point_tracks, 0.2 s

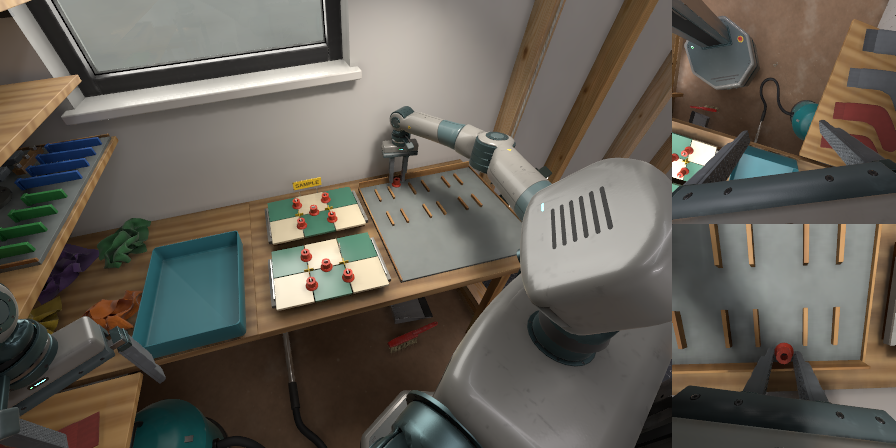R 249 -185 1267, 6 71 70, -100 8 0, 36. L -339 274 467, 6 71 70, -76 49 -43, 128. Base. Camera 817, -6 -71 -70
0: (398.3, 152.1, 1.183)
1: (402.6, 177.1, 1.267)
2: (389.1, 178.2, 1.267)
10: (54.0, 375.8, 0.383)
11: (53.4, 444.1, 0.435)
12: (158.9, 370.3, 0.499)
base: (0.000, 0.000, 0.000)

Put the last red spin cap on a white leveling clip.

0: (398.2, 153.5, 1.187)
1: (402.6, 178.3, 1.271)
2: (389.0, 179.4, 1.271)
10: (53.9, 375.9, 0.383)
11: (53.5, 444.1, 0.435)
12: (158.9, 370.4, 0.499)
